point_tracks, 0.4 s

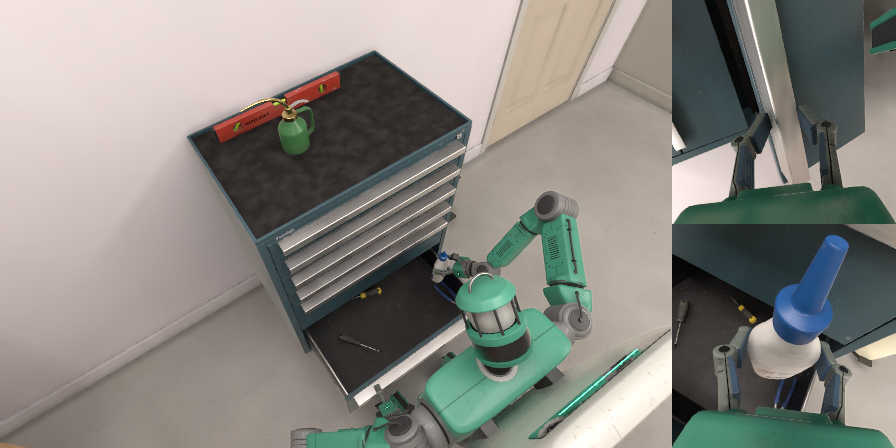R 439 168 1696, -61 -4 79, 60 -68 43, 74. L 166 644 1555, -25 -37 89, 33 83 44, 35. Base. Camera 2039, -8 -58 -81
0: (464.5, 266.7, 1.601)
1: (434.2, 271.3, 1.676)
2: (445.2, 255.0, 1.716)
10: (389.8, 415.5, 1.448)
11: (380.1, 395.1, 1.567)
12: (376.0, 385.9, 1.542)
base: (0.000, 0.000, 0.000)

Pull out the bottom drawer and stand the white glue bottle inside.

0: (444.7, 275.7, 1.633)
1: (416.2, 282.7, 1.701)
2: (424.0, 266.0, 1.743)
10: (389.4, 415.3, 1.446)
11: (379.8, 394.2, 1.563)
12: (376.2, 386.5, 1.543)
